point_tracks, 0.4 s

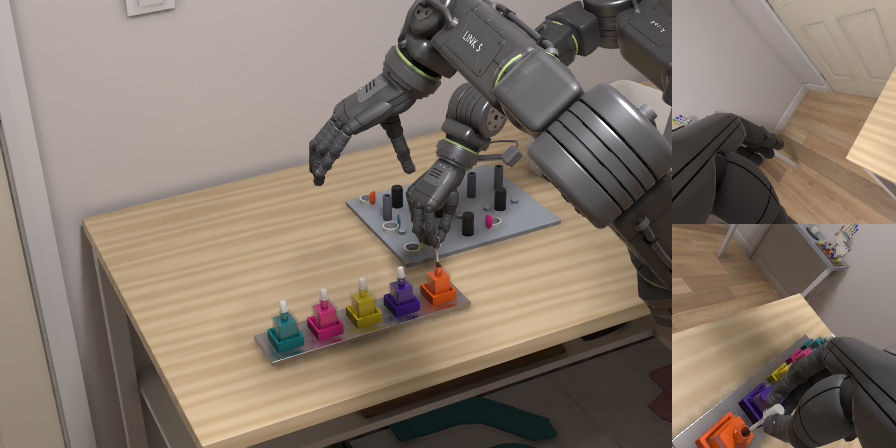R 151 22 1682, 4 86 51, -77 35 -54, 3, tips 12 30 104, 20 47 105, 5 46 106, -8 35 50, -18 34 46. L 31 -63 1253, 4 86 50, 100 -4 -1, 81, tips 13 10 103, 18 -89 104, 3 -90 105, -11 -90 102, -24 -88 86. Base. Camera 993, -4 -86 -51
0: (435.8, 166.4, 1.621)
1: (440.9, 234.6, 1.688)
2: (429.7, 240.1, 1.675)
3: (0.012, 0.030, 0.104)
4: (0.020, 0.047, 0.105)
5: (0.005, 0.046, 0.106)
6: (-0.008, 0.035, 0.050)
7: (-0.018, 0.034, 0.046)
10: (359.8, 66.3, 1.193)
11: (408.1, 164.3, 1.253)
12: (318.2, 168.4, 1.254)
13: (0.013, 0.010, 0.103)
14: (0.018, -0.089, 0.104)
15: (0.003, -0.090, 0.105)
16: (-0.011, -0.090, 0.102)
17: (-0.024, -0.088, 0.086)
base: (0.000, 0.000, 0.000)

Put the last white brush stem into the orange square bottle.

0: (437.1, 185.5, 1.641)
1: (441.3, 252.5, 1.707)
2: (431.8, 257.3, 1.696)
3: (0.013, 0.036, 0.103)
4: (0.019, 0.043, 0.104)
5: (0.005, 0.043, 0.105)
7: (-0.017, 0.034, 0.046)
10: (360.1, 66.3, 1.193)
11: (408.3, 164.3, 1.253)
12: (318.5, 168.4, 1.254)
